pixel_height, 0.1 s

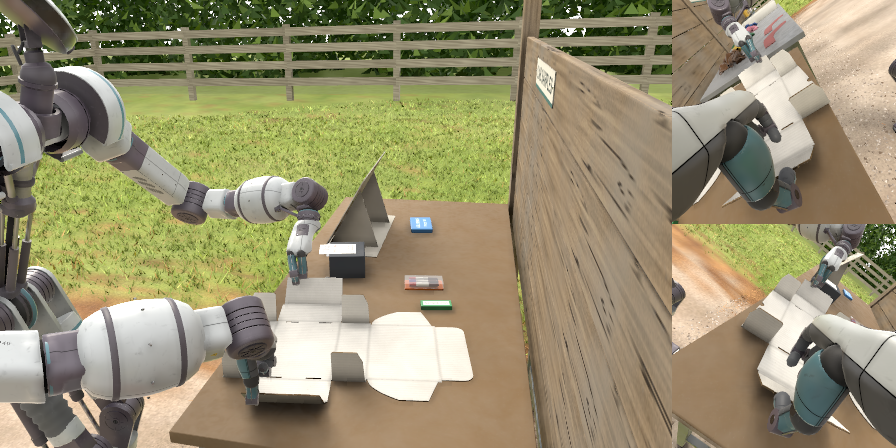R -176 692 951, 0 100 7, 9 -7 99, 27, tips 24 26 134, 25 92 135, 9 54 93. L -124 690 1428, -1 100 -7, 9 7 99, 27, tips 26 -26 134, 25 -92 135, 9 -55 93. Base. Camera 758, -1 34 94, 100 3 0

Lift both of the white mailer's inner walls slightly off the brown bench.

R261370092499502499499t501500500i500500500m500500500 L297272095492486507499t500500500i500500499m500500500 B500500500
